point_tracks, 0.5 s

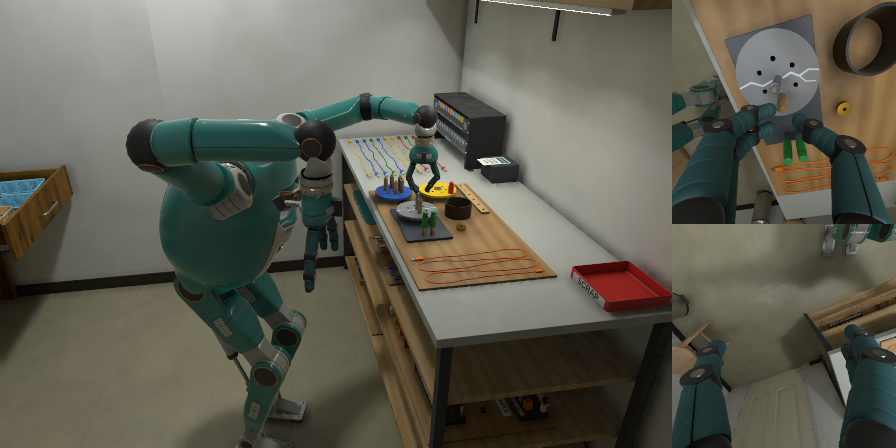R -30 72 952, 2 89 45, 22 -44 87, 126, tips 0 -75 146, 12 74 147, -12 74 147. L 282 -119 1657, 2 90 44, 99 4 -14, 17, tips 0 18 146, 12 -16 147, -12 -17 146. Base. Camera 785, -2 -89 -45
0: (316.4, 203.0, 0.898)
1: (308.5, 282.2, 0.888)
2: (328.2, 242.7, 1.015)
3: (0.000, -0.075, 0.146)
4: (0.012, 0.074, 0.147)
5: (-0.012, 0.074, 0.147)
10: (422.8, 151.6, 1.604)
11: (426.6, 186.9, 1.655)
12: (415.2, 186.5, 1.660)
13: (0.000, 0.018, 0.146)
14: (0.012, -0.016, 0.147)
15: (-0.012, -0.017, 0.146)
base: (0.000, 0.000, 0.000)

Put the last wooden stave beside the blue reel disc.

0: (316.4, 203.0, 0.898)
1: (308.5, 282.2, 0.888)
2: (328.1, 242.7, 1.015)
10: (422.3, 163.5, 1.623)
11: (426.1, 198.0, 1.673)
12: (414.8, 197.6, 1.679)
13: (0.000, 0.017, 0.146)
